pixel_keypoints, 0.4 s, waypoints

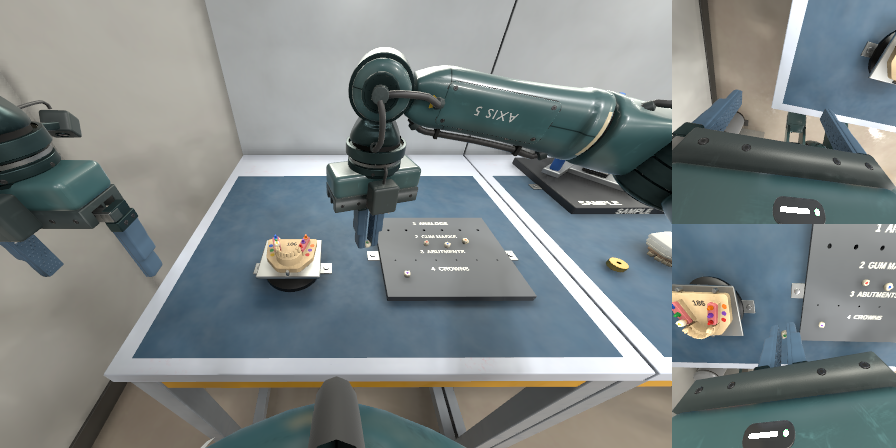R 47 21 391, 0 78 63, 97 -16 20, 9. L -276 46 296, 0 77 64, 100 0 0, 110. Base. Head 0 40. Camera 349, 0 -77 -64

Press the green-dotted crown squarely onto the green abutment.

R461390503462503503475499499 L180419499319558499208558500 B500500500
